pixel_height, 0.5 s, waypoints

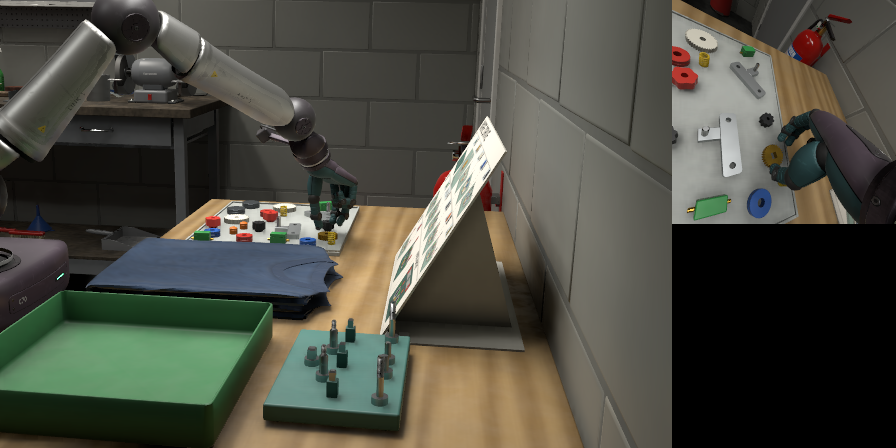R -10 367 1536, 0 100 0, 63 0 77, 36, tips 16 22 124, 23 73 125, 6 74 125, -10 40 66, -21 40 59. Base. Camera 412, 0 24 97, 100 -2 0

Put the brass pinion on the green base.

R327227031500500500506t500496500i500502500m501502500r500500501l500500500 B500500500
